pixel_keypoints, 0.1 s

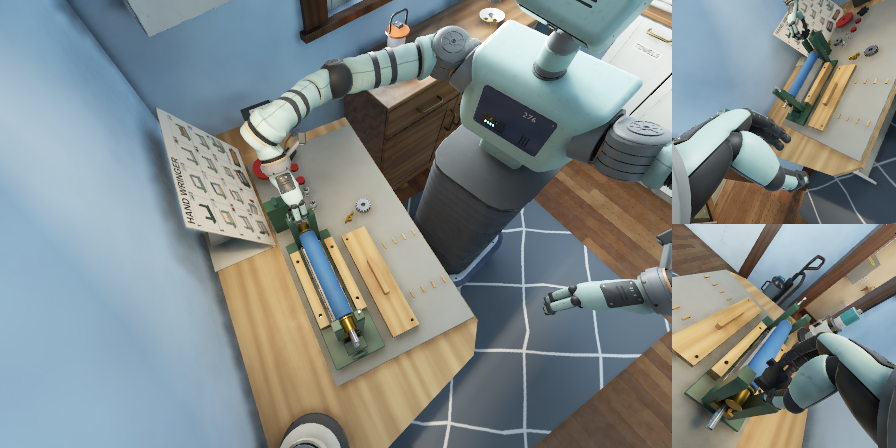R -91 -34 761, 5 46 88, 38 81 -45, 27, tips 13 19 104, 18 59 105, 3 60 105. L 392 136 534, 5 45 89, 100 -6 -3, 41, tips 13 -12 105, 18 -66 106, 3 -65 105. Base. Camera 875, -6 -45 -89

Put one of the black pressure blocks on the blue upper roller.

R453435508460471503464486511t502528490i498481494m500490496 L781587500747616500708619500t500500500i500499500m500500500 B500500500
